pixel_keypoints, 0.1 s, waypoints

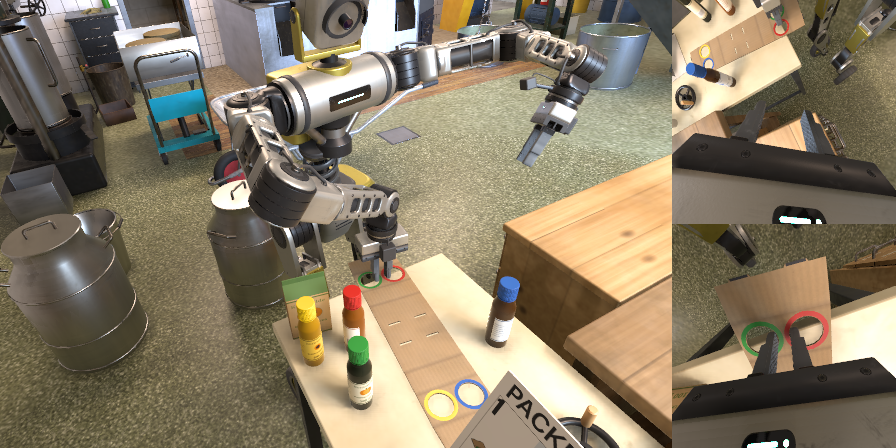R 109 119 985, 7 80 59, 95 -23 21, 19. L 414 -143 899, -40 85 35, 21 -28 94, 50. Base. Camera 696, -7 -80 -59

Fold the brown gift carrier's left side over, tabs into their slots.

R560500525556560526564558519 L720323500 B499500500
